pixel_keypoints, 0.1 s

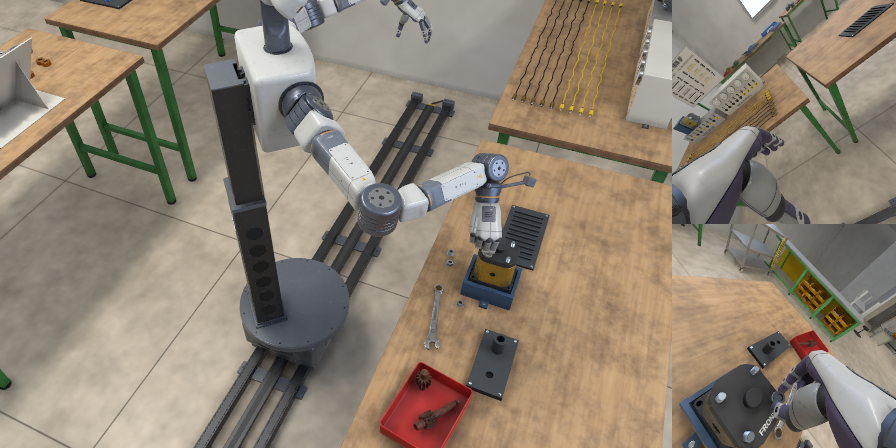R 396 68 1551, 4 68 73, -9 73 -68, 5, tips 15 33 124, 16 60 126, 7 45 62, -10 43 56, -22 42 51. L 290 -708 2244, 3 68 73, -92 -27 29, 96, tips 15 10 123, 21 -103 125, 4 -104 126, -13 -104 122, -29 -103 103. Base. Camera 1372, -3 -69 -73

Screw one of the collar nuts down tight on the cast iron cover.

R656490501648530502650544499t501499500i500502500m500500500r500500500l501500500 L577175500561216500590224500t500500500i500500500m500500500r500500500l500500500 B500500500
